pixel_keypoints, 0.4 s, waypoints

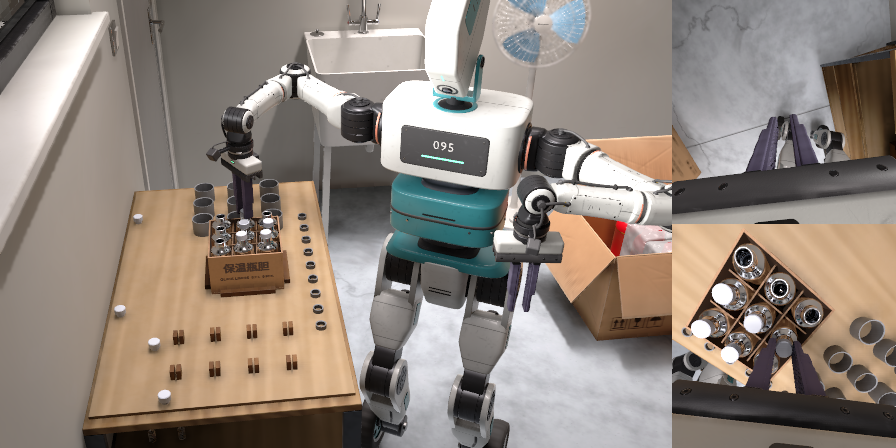R -241 -34 1968, 0 86 51, -61 -41 68, 25. L 379 166 1549, 0 86 52, -100 -2 3, 20. Base. Camera 1145, 0 -86 -51

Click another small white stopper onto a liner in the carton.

R405419500410482505406477496 L687545500670616500689617499 B500500500
